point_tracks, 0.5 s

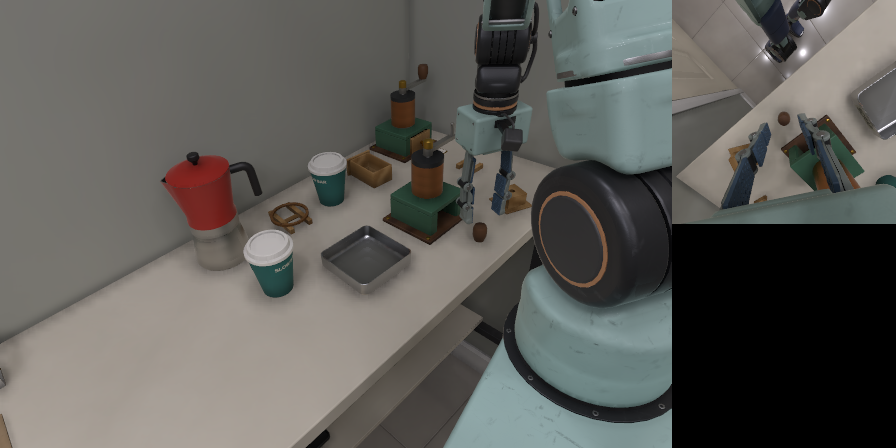R 257 -31 784, 10 80 59, -95 25 -18, 50. Base. Camera 543, -10 -80 -59
0: (489.2, 142.9, 0.713)
1: (499.8, 200.1, 0.790)
2: (464.0, 210.1, 0.777)
base: (0.000, 0.000, 0.000)

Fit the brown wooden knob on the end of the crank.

0: (488.1, 155.8, 0.725)
1: (498.7, 210.9, 0.803)
2: (463.4, 220.9, 0.790)
